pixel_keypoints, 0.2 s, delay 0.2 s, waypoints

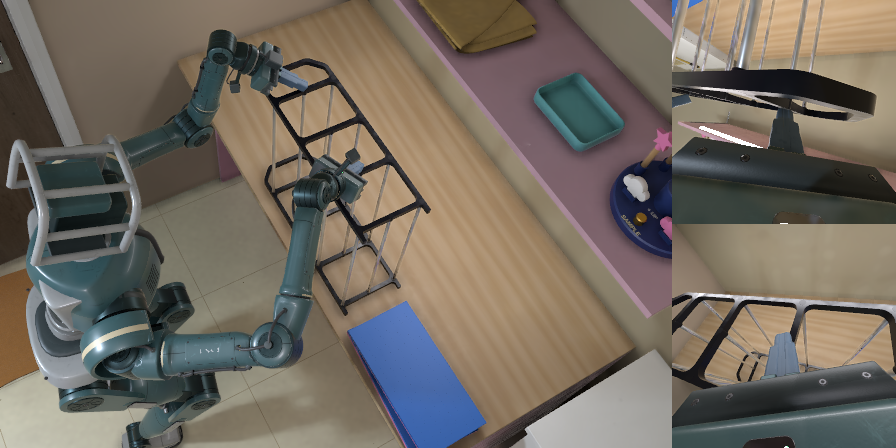R 47 -126 1569, 45 -32 83, 81 54 -23, 0. L -81 -328 1671, 83 31 47, 5 -87 48, 0. Base. Camera 1728, 8 -49 -87

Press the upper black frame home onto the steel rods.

R499440511518416511527425510 L424265508467291510467304508 B501500500
